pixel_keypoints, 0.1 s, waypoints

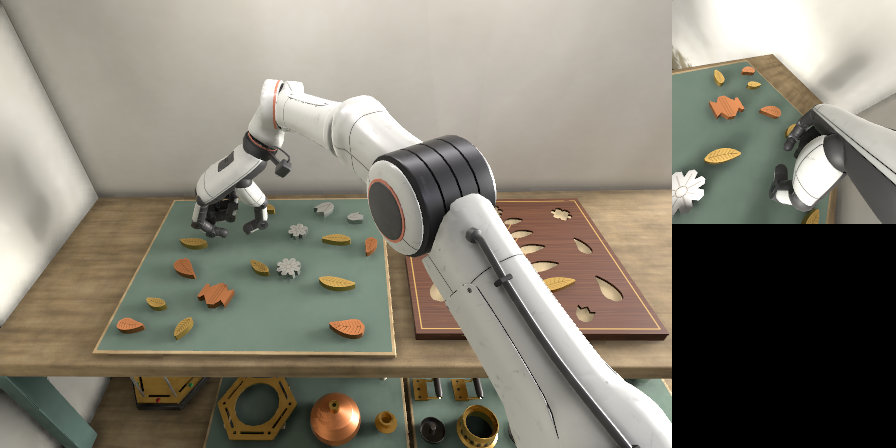R -206 21 876, 5 75 66, -98 15 -9, 15, tips 24 41 155, 24 93 157, 9 62 105, -14 57 94, -30 55 84. Base. Camera 605, -4 -76 -65

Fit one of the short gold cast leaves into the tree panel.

R392450487412518489395525483t500500500i500499501m500500499r500500500l500500500 B500500500
